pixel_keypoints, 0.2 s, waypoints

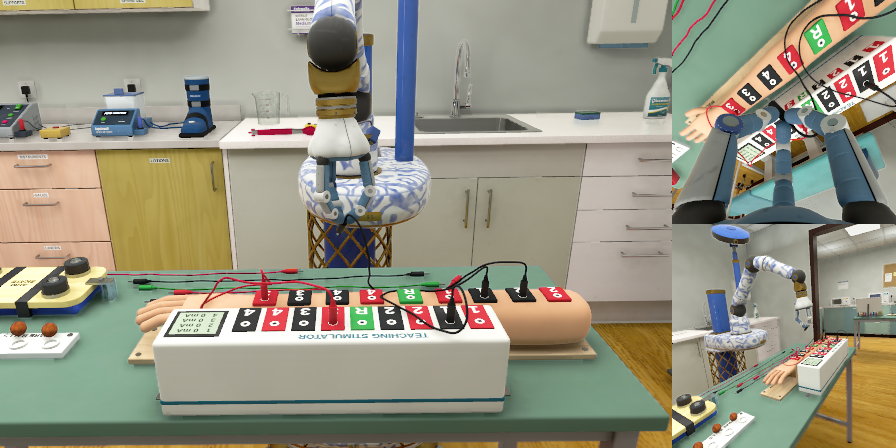R 10 -12 796, 6 97 23, 37 19 -91, 6, tips 0 -15 147, 10 4 144, -7 3 141. Base. Camera 1297, -2 -94 -34

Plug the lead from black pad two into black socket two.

R512367488518489455522490459t500500500i494499498m507499496 B500500500
